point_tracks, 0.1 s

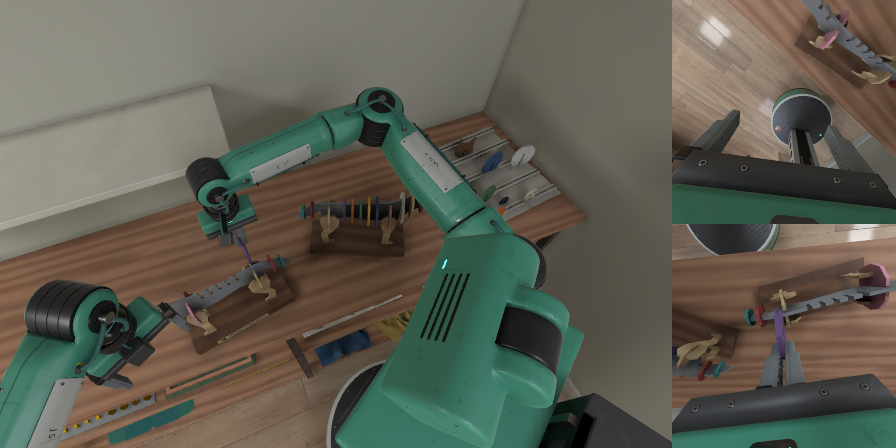R -226 38 825, 5 56 83, -89 40 -22, 5. L -313 223 604, 5 55 83, 62 -67 41, 110. Base. Camera 994, -4 -55 -83
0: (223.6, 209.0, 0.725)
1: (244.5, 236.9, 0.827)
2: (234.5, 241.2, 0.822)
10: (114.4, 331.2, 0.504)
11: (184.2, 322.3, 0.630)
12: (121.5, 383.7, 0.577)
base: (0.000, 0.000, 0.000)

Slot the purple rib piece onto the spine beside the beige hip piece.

0: (206.8, 220.9, 0.718)
1: (228.6, 247.6, 0.820)
2: (220.6, 251.5, 0.815)
10: (114.3, 331.4, 0.504)
11: (184.1, 322.4, 0.630)
12: (121.4, 383.9, 0.577)
